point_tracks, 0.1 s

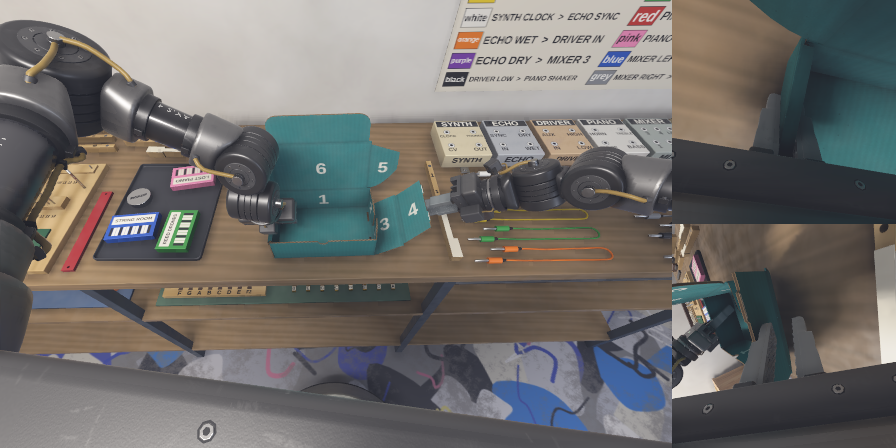R 199 -35 661, -75 16 64, 64 44 64, 18. L -138 -12 713, 0 14 99, 100 -3 1, 9. Base. Head 7 55. Camera 599, 0 -57 -82
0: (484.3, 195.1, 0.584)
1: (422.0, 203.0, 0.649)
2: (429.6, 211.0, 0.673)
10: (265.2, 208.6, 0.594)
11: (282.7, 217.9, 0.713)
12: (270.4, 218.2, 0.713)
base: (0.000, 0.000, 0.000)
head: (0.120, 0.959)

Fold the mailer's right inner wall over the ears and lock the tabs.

0: (471.7, 189.7, 0.576)
1: (407.3, 191.3, 0.634)
2: (419.4, 205.0, 0.673)
10: (265.4, 209.7, 0.596)
11: (281.0, 218.1, 0.715)
12: (272.6, 218.2, 0.715)
